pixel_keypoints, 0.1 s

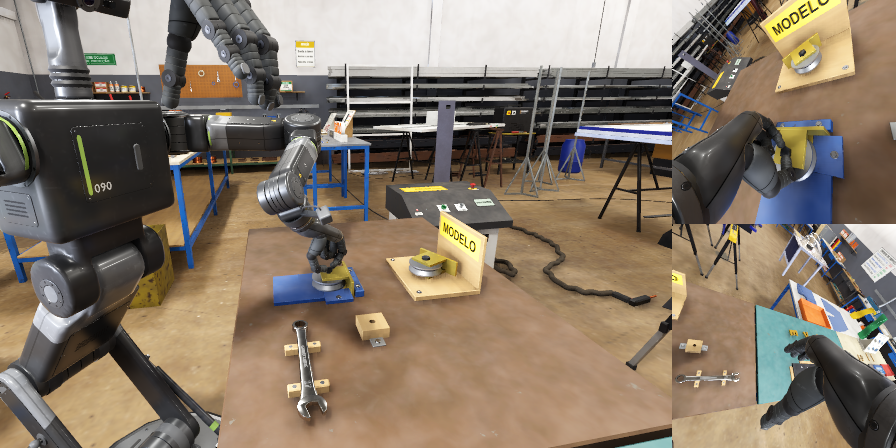R -115 -126 350, 1 95 32, 94 10 -33, 96, tips 15 -12 123, 21 106 124, 4 106 125, -13 107 122, -28 104 102. L -18 106 805, 1 95 32, -71 23 -67, 5, tips 18 -32 106, 18 -60 108, 7 -44 69, -10 -40 61, -21 -40 55. Base. Camera 394, -1 -95 -32

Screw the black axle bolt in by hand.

R366114501 L491494500488570507495568493t500493497i502508496m500500498r500499499l500499498 B500500500
